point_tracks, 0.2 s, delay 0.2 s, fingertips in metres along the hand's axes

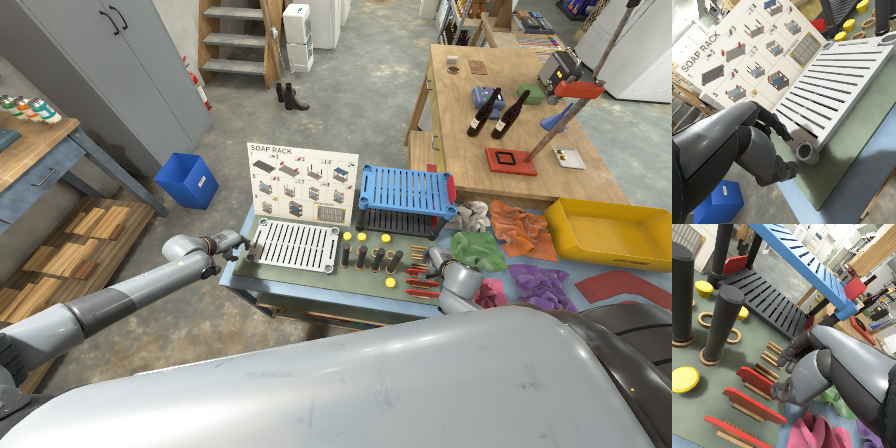R 315 145 785, 0 52 86, 16 -85 51, 25, tips 17 26 123, 25 68 125, 6 67 124, -13 40 67. L -340 100 815, -1 51 86, -48 75 -45, 19, tips 16 -22 123, 26 -71 125, 6 -44 75, -13 -40 66. Base. Head -10 59. Camera 856, 0 -52 -86
0: (440.7, 251.1, 0.683)
1: (427.2, 271.7, 0.774)
2: (426.6, 259.4, 0.797)
3 thumb: (0.017, 0.026, 0.123)
4 index: (0.025, 0.068, 0.125)
5 middle: (0.006, 0.067, 0.124)
6 ring: (-0.013, 0.040, 0.067)
10: (225.6, 235.3, 0.712)
11: (235.5, 255.6, 0.806)
12: (242.8, 246.7, 0.824)
13 thumb: (0.016, -0.022, 0.123)
14 index: (0.026, -0.071, 0.125)
15 middle: (0.006, -0.044, 0.075)
16 ring: (-0.013, -0.040, 0.066)
base: (0.000, 0.000, 0.000)
head: (-0.169, 1.028)

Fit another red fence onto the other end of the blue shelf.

0: (438.7, 254.1, 0.694)
1: (425.7, 274.1, 0.785)
2: (425.0, 261.9, 0.808)
4 index: (0.026, 0.067, 0.125)
10: (225.6, 235.3, 0.712)
11: (235.5, 255.5, 0.806)
12: (242.9, 246.7, 0.824)
14 index: (0.025, -0.072, 0.125)
head: (-0.166, 1.026)
